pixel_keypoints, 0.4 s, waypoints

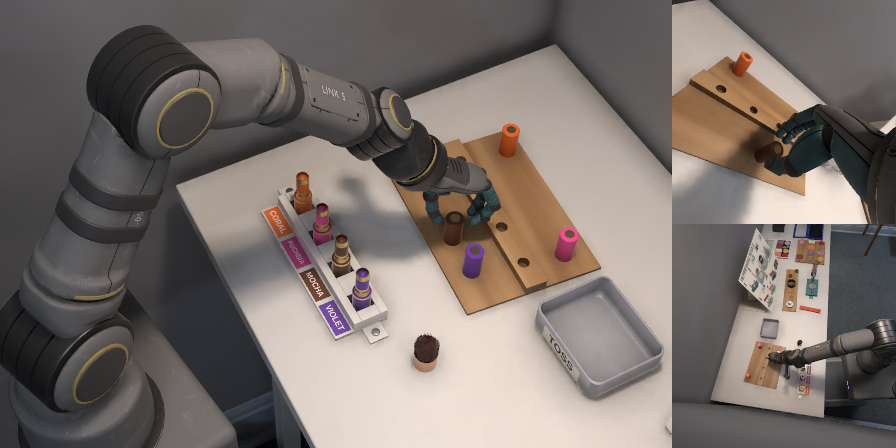R 143 -11 1329, -1 60 80, 99 -8 7, 30, tips 13 18 105, 20 61 105, 5 61 105. Base. Camera 1107, 1 -60 -80

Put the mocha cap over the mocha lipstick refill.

R627396507602495507630492506t500508500i500491500m500492500 B500500500
